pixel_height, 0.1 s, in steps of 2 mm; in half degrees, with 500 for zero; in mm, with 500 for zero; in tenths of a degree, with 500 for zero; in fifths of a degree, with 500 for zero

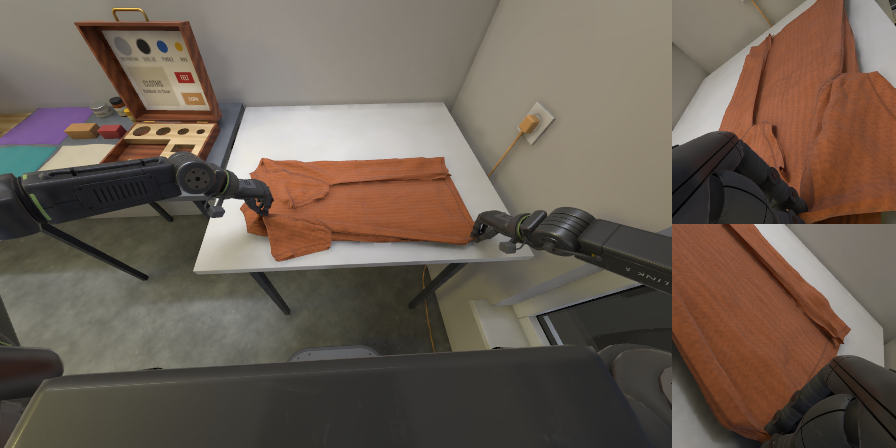R 378 521 308, -1 100 1, -22 -1 98, 0, tips 13 31 106, 17 44 106, 3 43 106, -11 39 102, -23 40 92. L -193 482 364, 0 100 -1, -84 0 -53, 0, tips 12 -32 105, 20 -40 105, 4 -43 106, -11 -38 102, -23 -40 92. Base. Head -3 56. Camera 1325, 0 83 56, 100 0 0

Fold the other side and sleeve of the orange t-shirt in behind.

R476235402500501500500t502523491i499487495m500494497r500499500l500500500 L265209415501500500500t503479492i496511495m500506497r500499500l500500500
